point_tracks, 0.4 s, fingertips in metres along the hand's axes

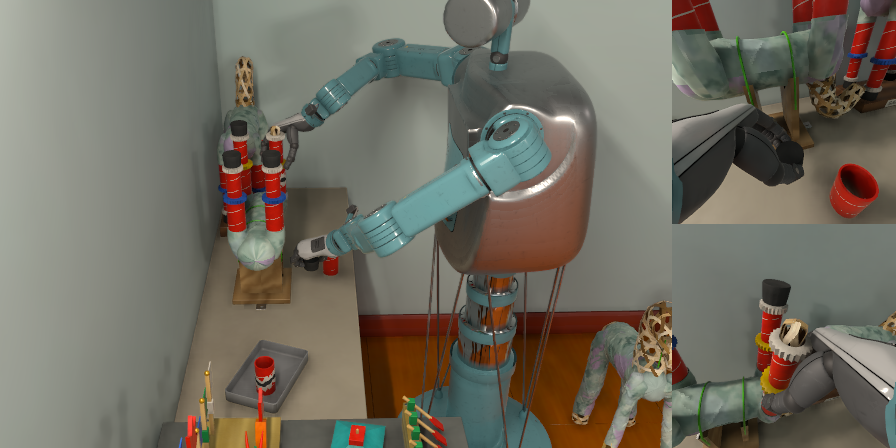R -154 -163 1878, -27 96 9, -83 -28 48, 52, tips 15 13 124, 21 82 126, 4 79 125. L -67 94 1922, -7 42 90, 99 -6 11, 35, tips 16 -20 125, 21 -71 126, 5 -70 125. Base. Camera 1133, 0 -87 -50
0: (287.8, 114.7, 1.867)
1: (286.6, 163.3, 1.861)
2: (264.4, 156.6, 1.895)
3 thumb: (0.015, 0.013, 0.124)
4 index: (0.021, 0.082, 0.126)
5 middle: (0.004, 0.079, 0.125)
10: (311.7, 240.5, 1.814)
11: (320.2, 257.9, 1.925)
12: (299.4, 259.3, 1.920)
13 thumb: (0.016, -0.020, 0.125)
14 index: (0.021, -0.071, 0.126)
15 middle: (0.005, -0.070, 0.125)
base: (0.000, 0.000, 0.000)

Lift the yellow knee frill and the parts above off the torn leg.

0: (287.8, 114.7, 1.868)
1: (286.0, 163.0, 1.862)
2: (265.1, 156.7, 1.894)
3 thumb: (0.015, 0.012, 0.124)
4 index: (0.021, 0.073, 0.126)
5 middle: (0.005, 0.078, 0.125)
10: (312.6, 261.4, 1.837)
11: (318.0, 277.6, 1.947)
12: (303.2, 278.6, 1.943)
13 thumb: (0.017, -0.033, 0.122)
14 index: (0.021, -0.062, 0.124)
15 middle: (0.005, -0.067, 0.124)
